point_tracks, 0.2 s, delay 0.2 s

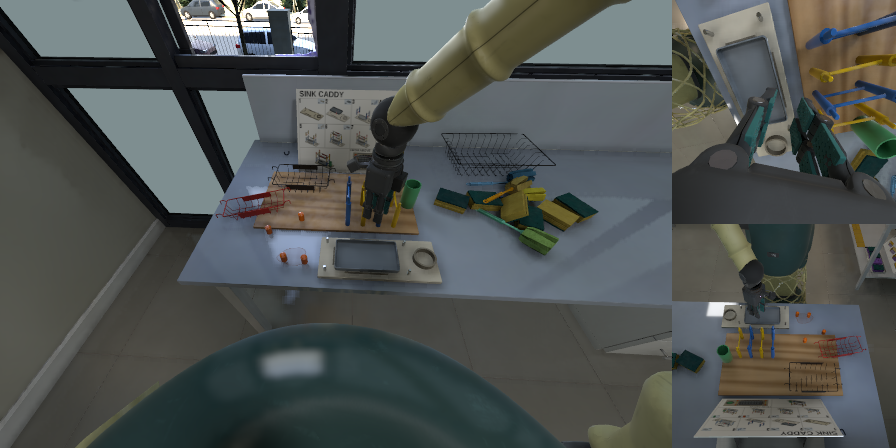R 106 -36 586, -1 65 76, 55 -63 55, 30. Camera 575, 0 -65 -76
0: (383.2, 171.3, 0.495)
1: (371.0, 215.0, 0.573)
2: (379.5, 203.6, 0.600)

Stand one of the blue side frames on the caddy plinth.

0: (385.9, 158.8, 0.511)
1: (371.6, 201.7, 0.592)
2: (384.5, 193.7, 0.612)
